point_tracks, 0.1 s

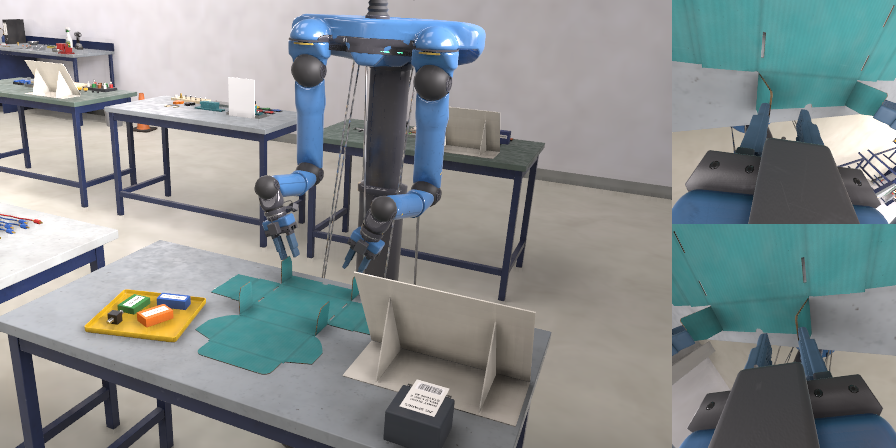R -148 95 2055, 30 94 16, -85 19 49, 38. L 52 134 1968, -38 80 46, -82 -53 24, 38. Base. Camera 894, 4 -94 -34
0: (276.4, 217.4, 2.036)
1: (295.9, 251.4, 2.040)
2: (281.1, 254.5, 2.069)
10: (368.2, 236.0, 1.913)
11: (344.3, 262.0, 1.975)
12: (360.1, 272.4, 1.961)
base: (0.000, 0.000, 0.000)

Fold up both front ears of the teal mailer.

0: (284.8, 229.0, 2.033)
1: (305.9, 262.1, 2.036)
2: (290.7, 266.0, 2.066)
10: (357.7, 244.2, 1.936)
11: (333.1, 268.3, 1.999)
12: (348.8, 279.4, 1.986)
